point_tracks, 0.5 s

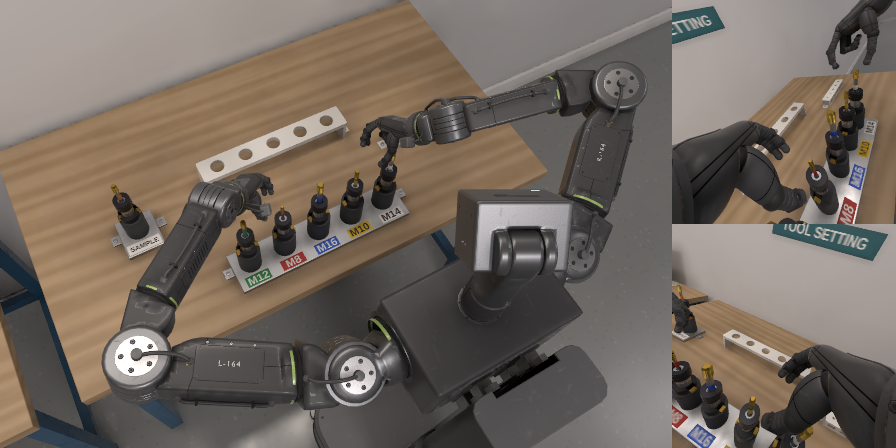R 80 -151 1224, -39 61 69, -53 -76 37, 46, tips 13 10 105, 20 68 106, 5 69 105, -8 34 55, -18 33 48. L -143 -41 1187, 27 45 85, -5 89 -45, 46, tips 13 -10 104, 20 -69 105, 5 -69 105, -8 -34 55, -18 -33 50. Base. Camera 1284, 5 -45 -89
0: (400.0, 108.4, 1.141)
1: (382.0, 162.5, 1.212)
2: (364.5, 139.7, 1.237)
3: (0.013, 0.010, 0.105)
4: (0.020, 0.068, 0.106)
5: (0.005, 0.069, 0.105)
6: (-0.008, 0.034, 0.055)
7: (-0.018, 0.033, 0.048)
10: (240.0, 171.9, 1.085)
11: (262.5, 217.3, 1.172)
12: (266.0, 188.8, 1.202)
13: (0.013, -0.010, 0.104)
14: (0.020, -0.069, 0.105)
15: (0.005, -0.069, 0.105)
16: (-0.008, -0.034, 0.055)
17: (-0.018, -0.033, 0.050)
base: (0.000, 0.000, 0.000)

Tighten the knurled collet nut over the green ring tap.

0: (351.3, 112.0, 1.130)
1: (358.3, 166.7, 1.204)
2: (326.9, 159.7, 1.208)
4: (0.020, 0.069, 0.105)
7: (-0.018, 0.033, 0.049)
10: (220.3, 193.0, 1.067)
11: (255.1, 225.4, 1.164)
12: (242.2, 199.1, 1.190)
13: (0.012, -0.010, 0.105)
